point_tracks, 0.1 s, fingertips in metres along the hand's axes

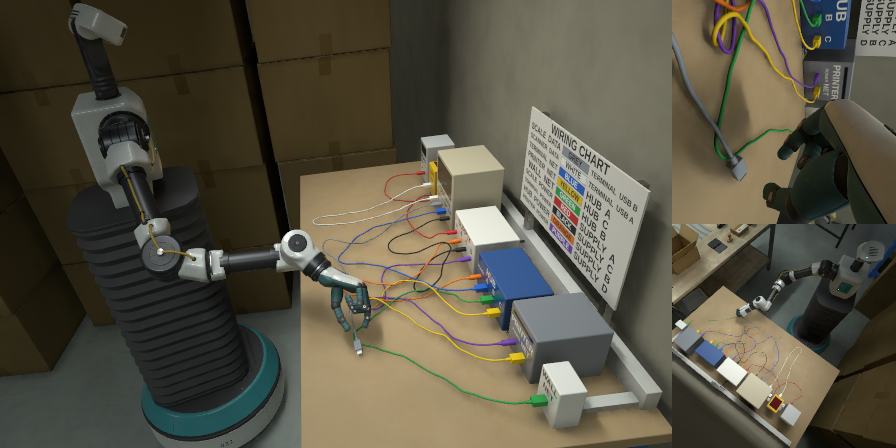R 45 228 1050, 18 95 -24, 98 -17 7, 15, tips 15 26 124, 15 68 125, 7 43 74, -10 40 66, -21 39 59. Base. Camera 1658, -10 -84 -53
0: (345.1, 271.4, 1.078)
1: (347.4, 324.3, 1.049)
2: (362.2, 321.5, 1.051)
3 thumb: (0.015, 0.026, 0.124)
4 index: (0.015, 0.068, 0.125)
5 middle: (0.007, 0.043, 0.074)
6 ring: (-0.010, 0.040, 0.066)
7 little: (-0.021, 0.039, 0.059)
base: (0.000, 0.000, 0.000)

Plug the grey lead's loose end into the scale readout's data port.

0: (344.1, 271.8, 1.077)
1: (346.5, 324.8, 1.047)
2: (361.3, 322.0, 1.049)
